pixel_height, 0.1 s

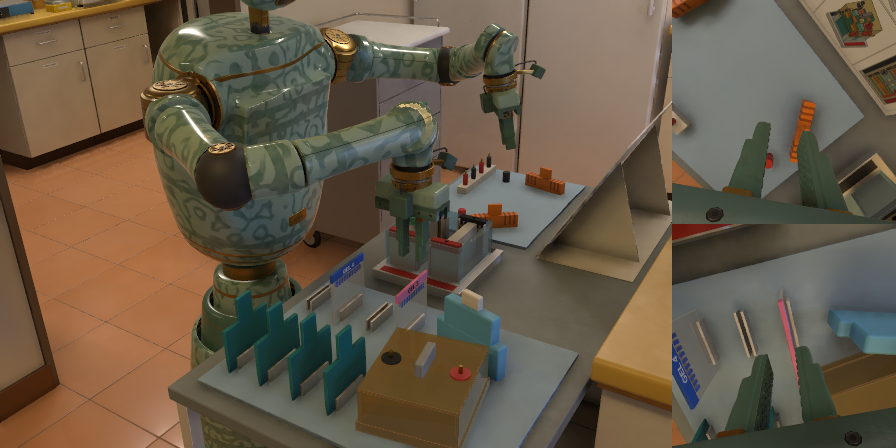R 99 562 1063, 0 100 1, 82 0 -57, 20. L 348 535 1494, 18 98 1, 2 0 -100, 24. Base. Camera 725, -2 43 90, 100 5 0

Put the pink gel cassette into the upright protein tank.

R411265140499500500500 L508140190 B500500500
